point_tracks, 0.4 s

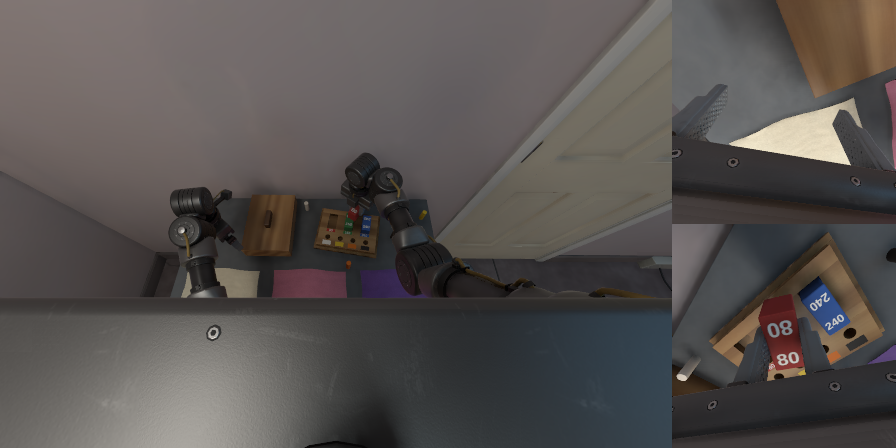R 73 -52 839, 0 45 89, 80 53 -27, 29. L -354 41 777, 0 45 89, 78 56 -28, 110. Base. Head 0 63. Camera 1621, 0 -45 -89
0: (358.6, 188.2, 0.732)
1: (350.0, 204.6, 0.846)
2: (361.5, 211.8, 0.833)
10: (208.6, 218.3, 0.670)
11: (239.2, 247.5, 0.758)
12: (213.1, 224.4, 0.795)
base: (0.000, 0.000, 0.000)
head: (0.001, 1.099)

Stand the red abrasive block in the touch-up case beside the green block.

0: (341.0, 189.9, 0.729)
1: (337.3, 208.9, 0.837)
2: (342.9, 210.6, 0.834)
10: (208.6, 218.2, 0.670)
11: (239.1, 247.5, 0.759)
12: (213.1, 224.4, 0.795)
